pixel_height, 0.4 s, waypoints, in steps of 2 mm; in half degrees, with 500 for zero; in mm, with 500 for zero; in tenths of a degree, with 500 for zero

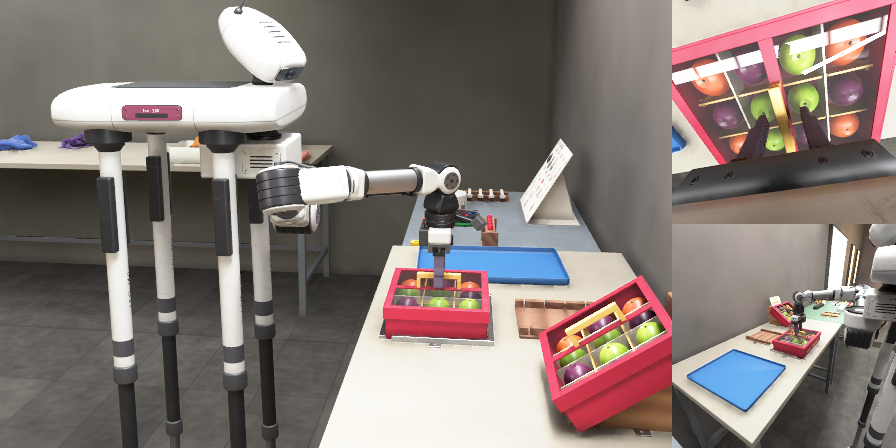R 220 539 1694, 0 100 0, -16 0 -99, 44. Base. Camera 1481, 0 24 97, 100 1 0

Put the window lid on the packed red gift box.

R439256496500500499500 B500499500
